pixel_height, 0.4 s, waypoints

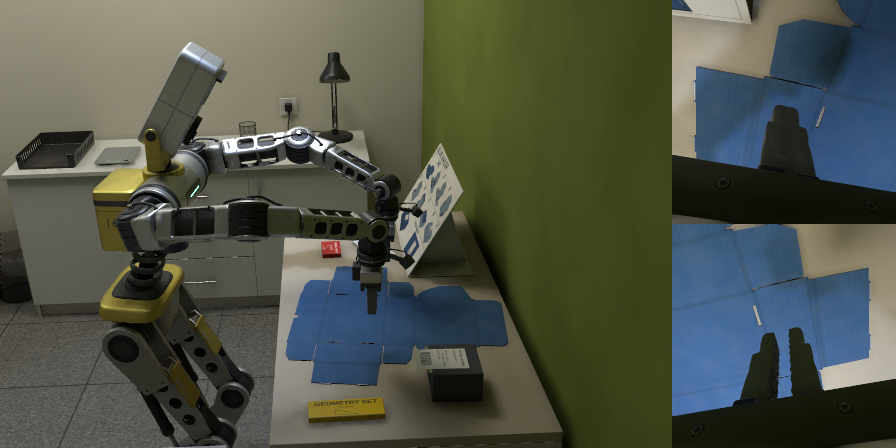R 58 923 1549, -1 100 0, -10 0 -99, 11. L 112 966 1890, -1 100 0, -10 0 -99, 0. Base. Camera 1059, -1 41 91, 100 3 0

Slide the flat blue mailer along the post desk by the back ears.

R386328081500501499489 L397269053500501499501 B500500500
